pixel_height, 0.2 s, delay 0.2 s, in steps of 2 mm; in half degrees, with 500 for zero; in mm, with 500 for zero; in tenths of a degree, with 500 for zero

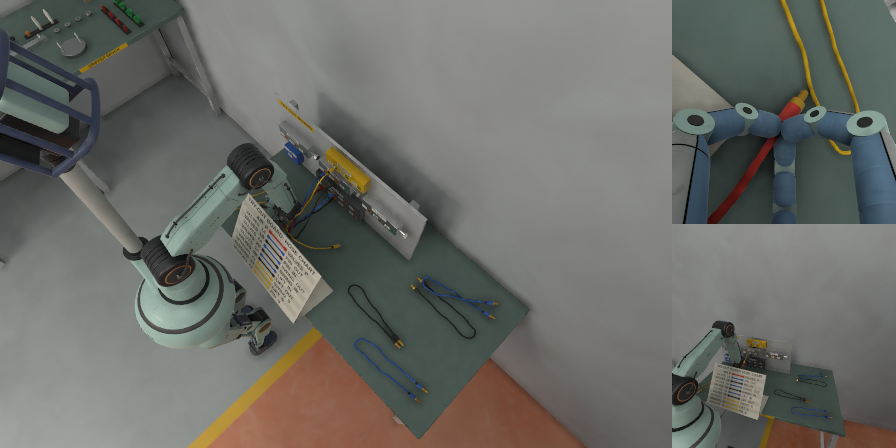R -305 1497 779, -43 80 41, 54 -14 83, 3, tips 0 -11 132, 5 3 130, -9 6 133. Base. Camera 2278, -2 90 43, 100 2 0

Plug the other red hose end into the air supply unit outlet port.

R269205400500500500497t500503498i498499499m504497496 B500500500
